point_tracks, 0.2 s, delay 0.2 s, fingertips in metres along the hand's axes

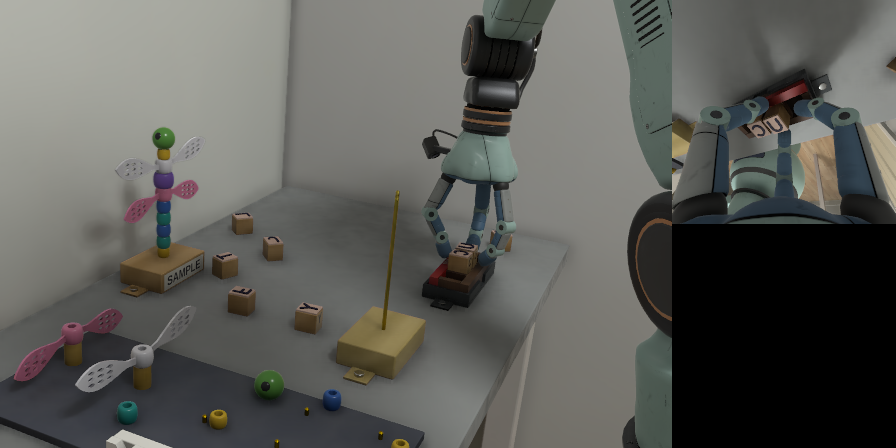R 169 31 1034, -10 97 23, 99 7 15, 37, tips 0 -29 147, 19 11 145, -25 15 147. Base. Camera 407, 7 -94 -34
0: (480.5, 154.4, 1.006)
1: (445.6, 245.6, 1.030)
2: (488.3, 248.4, 1.038)
3 thumb: (0.000, -0.029, 0.147)
4 index: (0.019, 0.011, 0.145)
5 middle: (-0.025, 0.015, 0.147)
base: (0.000, 0.000, 0.000)

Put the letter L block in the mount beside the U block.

0: (479.8, 137.6, 0.998)
1: (436.2, 229.4, 1.021)
2: (496.8, 233.0, 1.034)
3 thumb: (0.000, -0.038, 0.147)
4 index: (0.033, 0.019, 0.146)
5 middle: (-0.033, 0.019, 0.147)
